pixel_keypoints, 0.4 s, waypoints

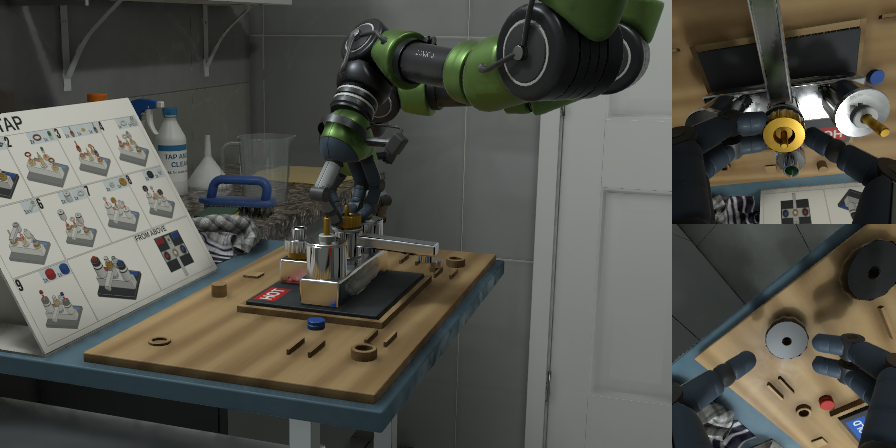R 29 3 1576, -1 98 20, 63 16 -76, 49, tips 0 -34 131, 12 33 132, -12 33 132. L 14 -1 1279, -1 98 21, -55 17 -82, 30, tips 0 25 129, 12 -22 131, -12 -21 131. Base. Camera 379, 0 -98 -21

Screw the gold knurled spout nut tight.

R517394500502496501531506499t500500500i500499500m500500500 L510366501497499515522497486t500489495i500510495m500508497 B500500500
